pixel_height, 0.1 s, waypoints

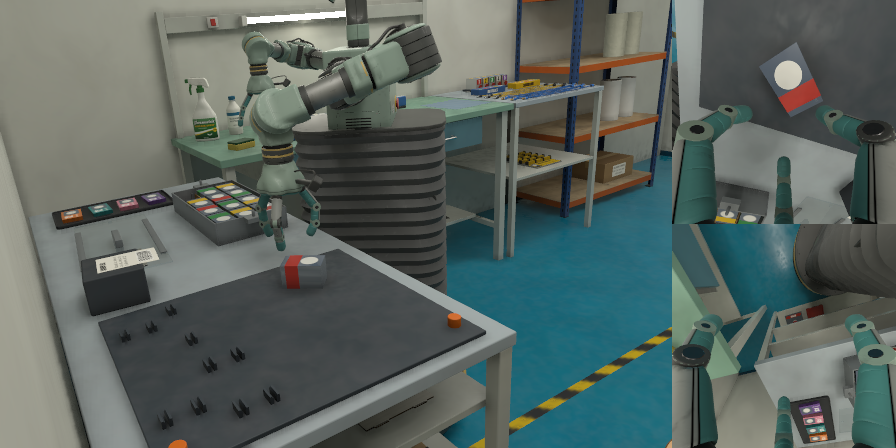R -265 278 1860, 0 100 0, -26 0 -97, 142, tips 0 -82 147, 71 41 147, -71 41 147. L -127 379 1011, -1 100 0, -15 0 -99, 81, tips 0 49 147, 42 -24 146, -42 -24 146. Base. Camera 478, -3 34 94, 100 8 0

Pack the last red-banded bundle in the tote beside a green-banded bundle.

R264119199500499500500 L302245083499495499501t500500500i500500500m500501500 B500500500
